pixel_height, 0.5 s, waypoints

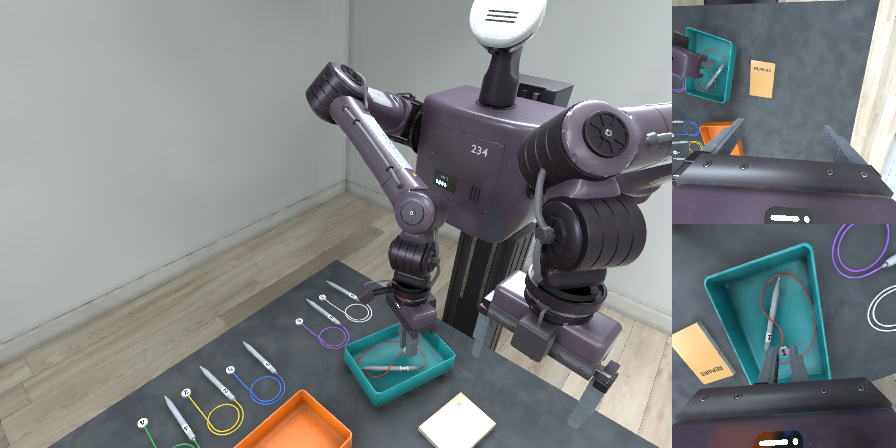R 146 621 529, 5 99 -9, -31 10 94, 14. L 226 407 300, 0 100 0, 65 0 -76, 110. Camera 658, 0 54 84, 100 -1 0

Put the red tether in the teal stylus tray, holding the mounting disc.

R405348021500500500486 L525377251500500500500
